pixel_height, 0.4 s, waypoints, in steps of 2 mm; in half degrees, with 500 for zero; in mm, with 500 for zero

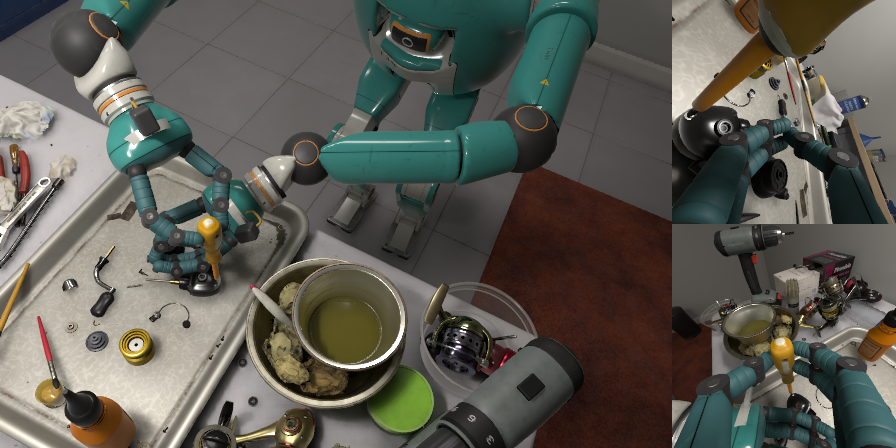R -102 478 326, 57 51 -64, -77 8 -63, 16, tips 0 -18 145, 12 15 146, -12 16 146. L -175 593 351, -78 35 -51, -54 -80 27, 0, tips 0 7 145, 12 -1 145, -12 -2 146. Camera 1375, 8 81 58, 100 -9 0

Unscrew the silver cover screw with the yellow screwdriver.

R202226450500532500485t500515494i500486494m500489496 L162261389500500501500t500499499i500498500m500500500
